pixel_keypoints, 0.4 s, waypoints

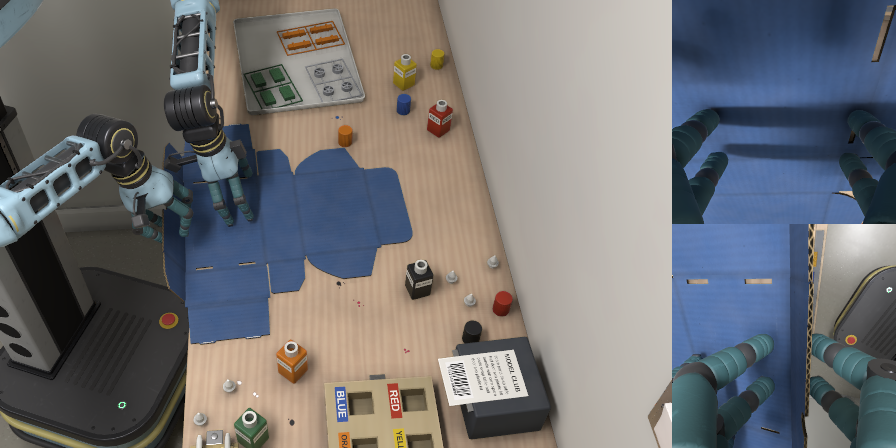R -275 1 1337, 30 58 76, -95 28 15, 22, tips 19 -15 131, 19 24 131, -19 25 131, -19 -15 131. L -179 -54 1432, 25 60 76, -9 -76 64, 92, tips 19 54 131, 19 -55 131, -19 -53 131, -19 53 131. Base. Camera 1903, 0 -64 -77

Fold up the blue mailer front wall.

R304434505346495506328504504t500508500i500499500m500500500r500508500 L378391505402427501402486508t501497501i500510502m500500500r500500500 B500500500
